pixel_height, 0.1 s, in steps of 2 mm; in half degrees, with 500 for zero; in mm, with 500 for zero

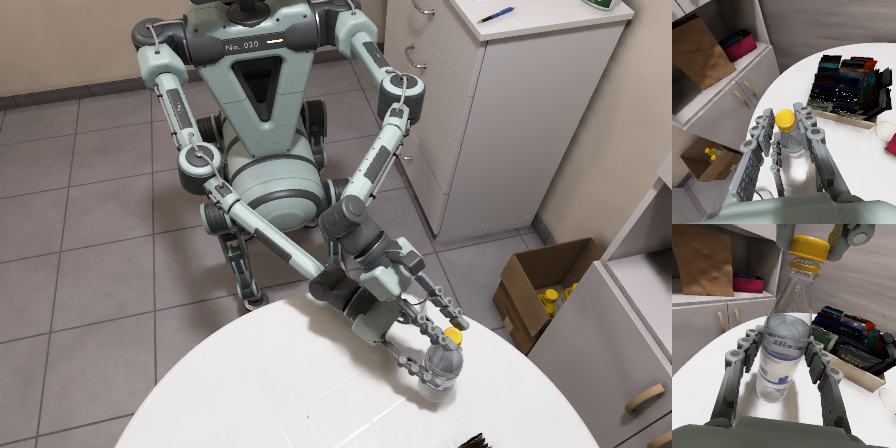R 176 827 352, 81 17 -56, -57 1 -82, 56. L 171 711 355, 68 57 -46, -56 0 -83, 30. Camera 1659, -1 78 62, 100 1 0

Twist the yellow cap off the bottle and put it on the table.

R441362416500500501497 L448329474500495501513
